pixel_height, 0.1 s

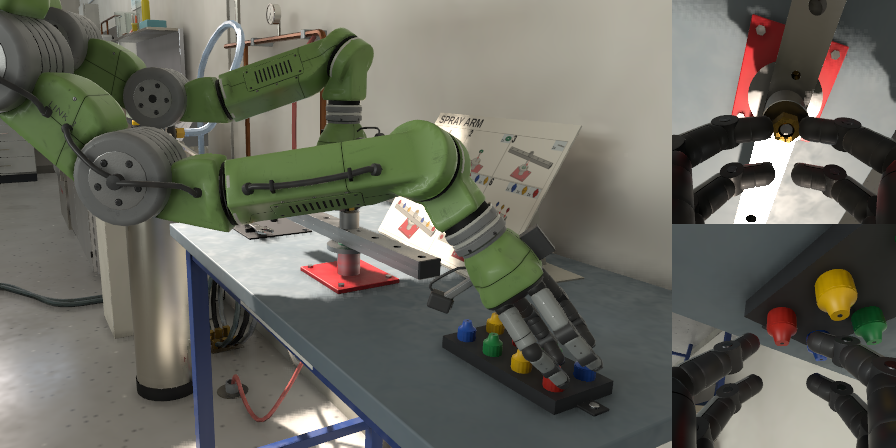R 247 274 566, 62 77 -18, 28 0 96, 35, tips 18 -25 146, 18 25 146, -18 26 147, -18 -26 147. L 13 212 991, -1 100 0, -71 0 -70, 15, tips 18 17 131, 18 -15 130, -18 -14 130, -18 13 130. Base. Camera 328, 0 23 97, 100 -1 0

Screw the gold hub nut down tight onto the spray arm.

R570354054t500500500i500500500m500500500r500500500 L344209116499529499485t500482487i500525481m500524482r500476482 B500500500
